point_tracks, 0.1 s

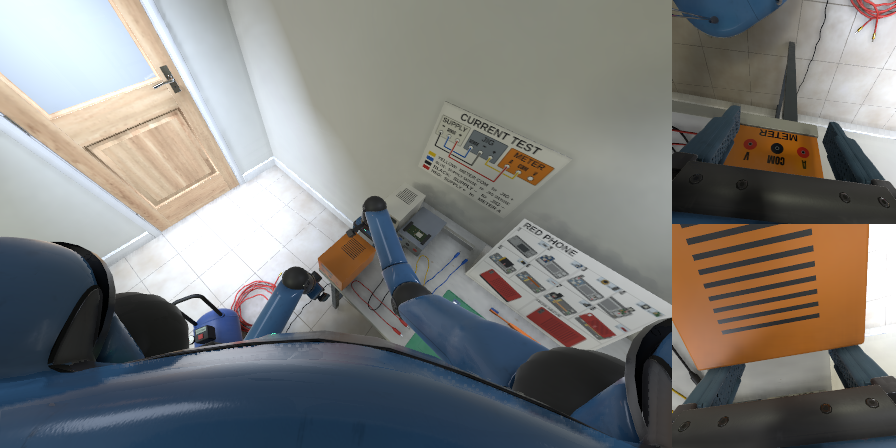R 121 64 930, -3 54 84, -70 -62 37, 94. L -73 238 843, 19 35 92, -70 -60 38, 94. Base. Camera 906, 0 -52 -85
0: (368.6, 222.9, 0.829)
1: (374.5, 247.5, 0.909)
2: (354.0, 229.9, 0.951)
10: (305.9, 282.7, 0.733)
11: (305.7, 275.8, 0.864)
12: (326.1, 297.2, 0.821)
base: (0.000, 0.000, 0.000)

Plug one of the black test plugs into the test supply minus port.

0: (364.1, 227.4, 0.820)
1: (370.1, 252.4, 0.899)
2: (349.5, 234.6, 0.941)
10: (305.2, 283.3, 0.731)
11: (305.2, 276.2, 0.863)
12: (325.6, 297.7, 0.820)
base: (0.000, 0.000, 0.001)
